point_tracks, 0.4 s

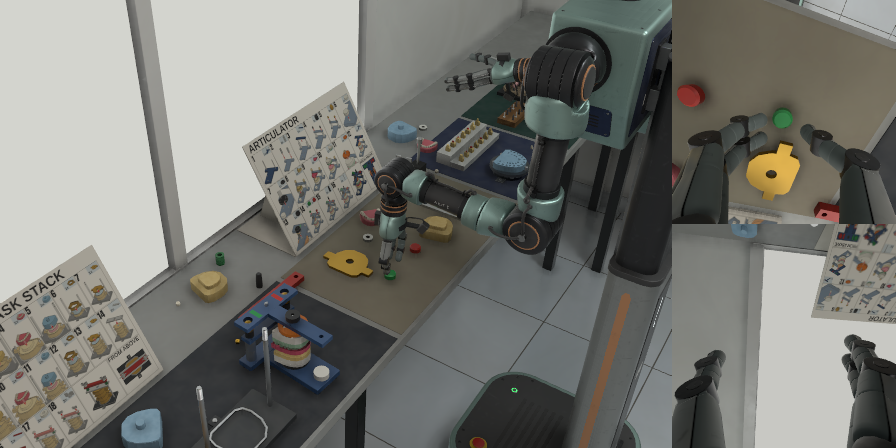R 328 -396 2032, -82 -11 56, -51 60 -62, 126, tips 0 -75 146, 12 74 147, -12 74 147. L 127 88 1849, 0 81 59, -37 55 -75, 36, tips 0 27 146, 12 -26 146, -12 -26 146. Base. Camera 2019, 0 -81 -59
0: (506.2, 69.4, 1.965)
1: (473.6, 56.0, 2.078)
2: (450.6, 83.4, 1.987)
3: (0.000, -0.075, 0.146)
4: (0.012, 0.074, 0.147)
5: (-0.012, 0.074, 0.147)
10: (391.8, 219.1, 1.778)
11: (385.6, 267.6, 1.828)
12: (393.2, 253.6, 1.870)
13: (0.000, 0.027, 0.146)
14: (0.012, -0.026, 0.146)
15: (-0.012, -0.026, 0.146)
base: (0.000, 0.000, 0.000)

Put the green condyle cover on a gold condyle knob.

0: (506.2, 69.4, 1.965)
1: (473.6, 56.0, 2.077)
2: (450.6, 83.4, 1.987)
10: (392.0, 219.7, 1.779)
11: (385.8, 268.2, 1.829)
12: (393.3, 254.3, 1.871)
